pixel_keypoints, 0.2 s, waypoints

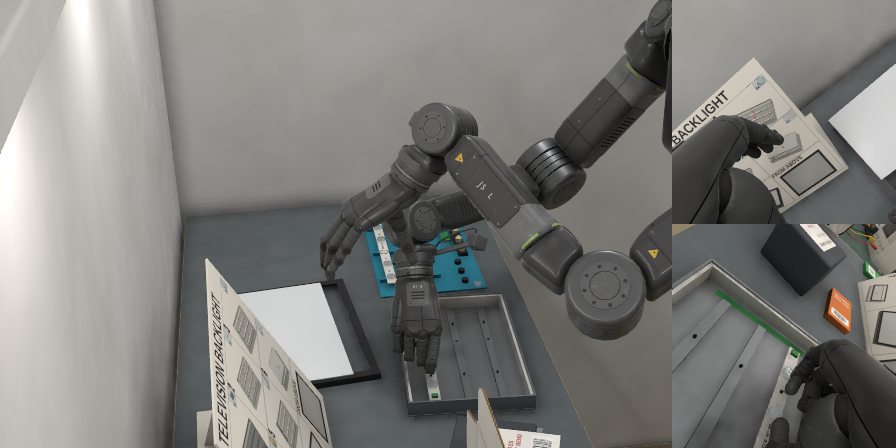R 144 220 1758, 5 89 45, 1 45 -89, 12, tips 17 28 107, 17 68 109, 6 43 74, -10 40 66, -21 40 59. L 49 51 1581, 5 89 46, 99 -9 5, 96, tips 15 12 123, 21 -106 124, 4 -106 125, -13 -107 122, -28 -104 102. Base. Camera 1827, -5 -89 -46

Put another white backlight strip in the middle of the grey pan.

R589599497589690496591704498t500499500i500499500m500500500r500500500l500500499 L530438500574547500493558500 B500500500
